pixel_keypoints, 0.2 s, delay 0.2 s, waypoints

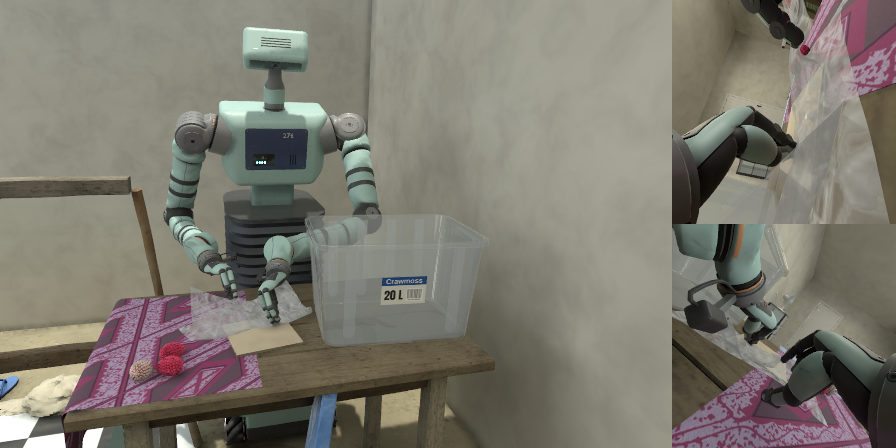R -262 185 1152, 40 89 -22, 35 -37 -86, 29, tips 12 11 104, 13 68 105, 5 37 63. L -147 226 1084, 27 92 -27, 35 16 92, 0, tips 12 -36 104, 19 -41 105, 4 -40 105. Camera 1109, 2 -97 -24

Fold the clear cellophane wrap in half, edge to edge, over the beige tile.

R384552485399621489402613482t500500500i500501500m500500500 L427568500440639500436639500t502491496i498508497m500503499
